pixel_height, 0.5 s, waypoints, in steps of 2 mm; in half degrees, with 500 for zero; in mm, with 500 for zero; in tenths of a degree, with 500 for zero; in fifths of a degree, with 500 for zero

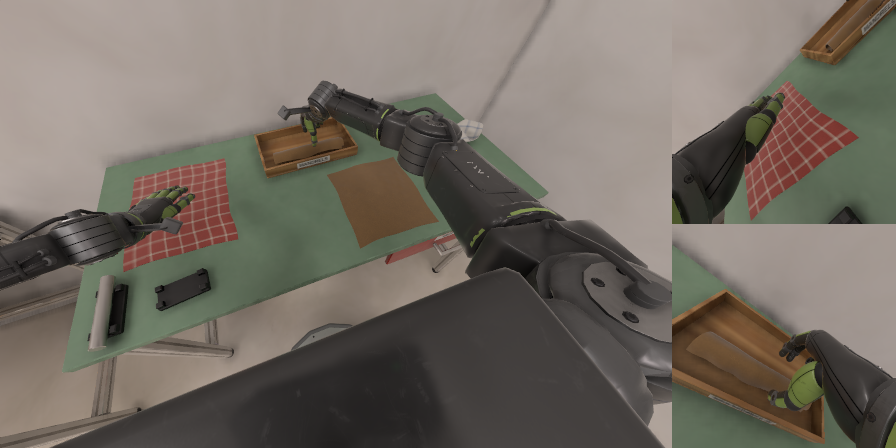R -86 491 661, -4 99 10, -35 -10 93, 56, tips 15 11 124, 24 82 125, 6 82 125, -10 40 66, -22 39 60. L -387 482 290, -4 99 13, 18 14 -97, 30, tips 55 -104 74, 27 -143 97, 4 -153 101, -18 -145 97, -40 -123 85. Base. Head -20 58. Camera 1428, 0 85 53, 100 0 0

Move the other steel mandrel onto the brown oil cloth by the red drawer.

R310134470500500500499t500500500i500500500m500500500r500500500l500500500 L180226473t500500500i500500500m500499499r500500500l500500501 B500500500 E506500
